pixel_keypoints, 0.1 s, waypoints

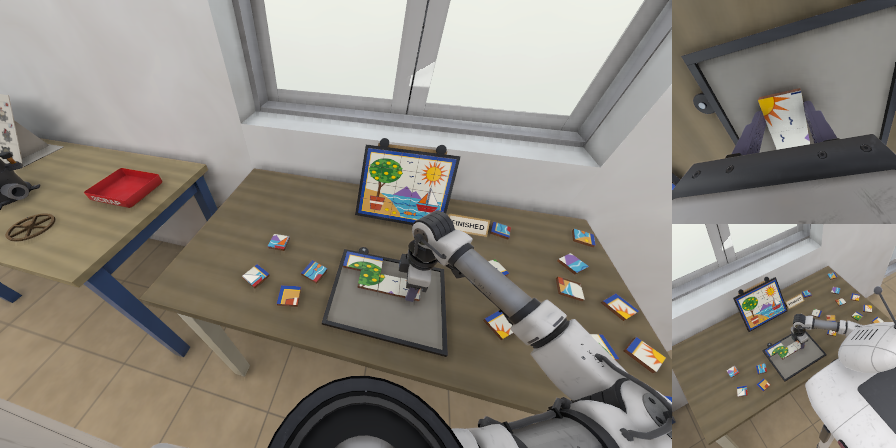R 202 170 690, 1 70 71, -26 69 -68, 54. Base. Camera 634, 0 -70 -71

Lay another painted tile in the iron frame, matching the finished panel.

R584551500574572505573613493 B500500500
